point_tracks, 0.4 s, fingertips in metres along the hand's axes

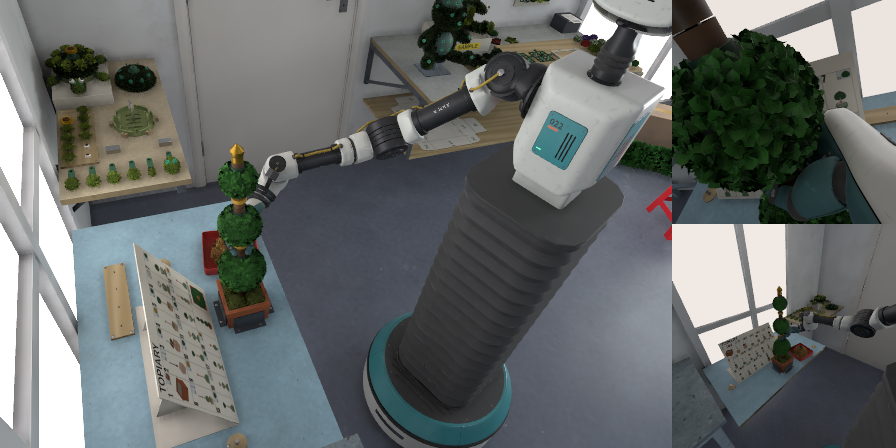R -237 66 1208, 13 97 -18, -97 8 -24, 6, tips 16 34 125, 15 67 125, 6 43 74, -10 40 66, -21 39 60. Base. Camera 1197, 11 -69 -71
0: (237.4, 203.3, 1.230)
1: (246.9, 248.6, 1.211)
2: (236.4, 249.6, 1.205)
3 thumb: (0.016, 0.034, 0.125)
4 index: (0.015, 0.067, 0.125)
5 middle: (0.006, 0.043, 0.074)
6 ring: (-0.010, 0.040, 0.066)
7 little: (-0.021, 0.039, 0.060)
base: (0.000, 0.000, 0.000)

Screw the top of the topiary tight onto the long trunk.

0: (237.6, 203.6, 1.229)
1: (245.9, 249.0, 1.209)
2: (237.8, 249.8, 1.204)
3 thumb: (0.017, 0.055, 0.117)
4 index: (0.019, 0.049, 0.119)
5 middle: (0.006, 0.043, 0.072)
6 ring: (-0.010, 0.040, 0.064)
7 little: (-0.021, 0.039, 0.058)
